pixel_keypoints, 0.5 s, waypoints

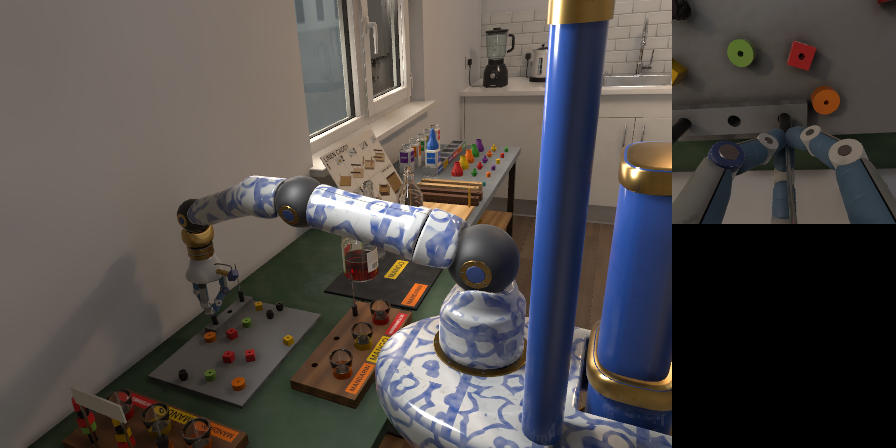R -307 207 1215, 6 91 42, -86 26 -44, 0, tips 0 -6 148, 9 5 148, -7 4 148. Base. Camera 707, -9 -92 -39

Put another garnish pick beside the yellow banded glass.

R388542471399605472391609472t500508495i491495494m509495494 B500500500
